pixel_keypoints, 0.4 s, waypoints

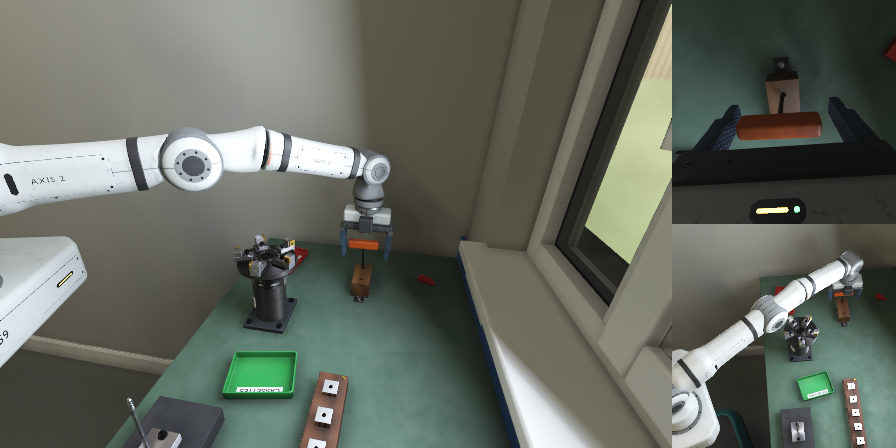R 74 73 833, -2 90 43, 98 10 -16, 98. Base. Camera 514, 2 -90 -43

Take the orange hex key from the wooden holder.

R531476500513538496543543504 B499500500
